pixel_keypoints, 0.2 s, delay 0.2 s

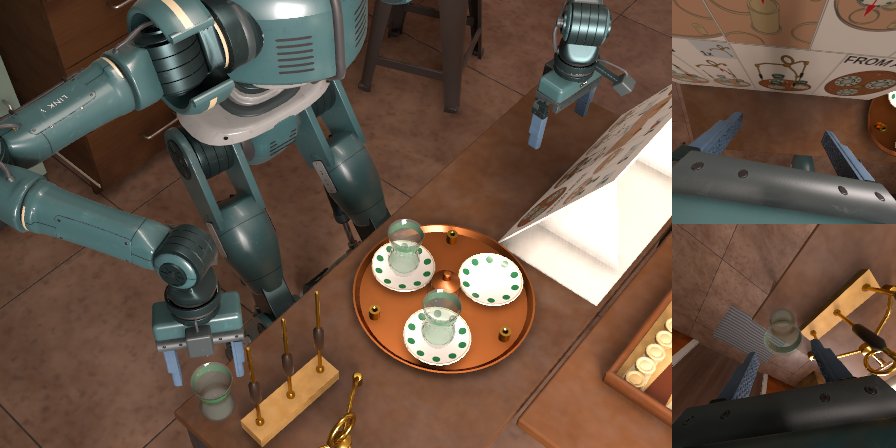R -174 199 1136, 3 77 64, 99 -13 11, 73. L 380 -170 1427, 1 63 77, -77 50 -40, 110. Base. Camera 1119, -1 -64 -77

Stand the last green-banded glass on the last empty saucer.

R363640519343736518407722517 B500500500
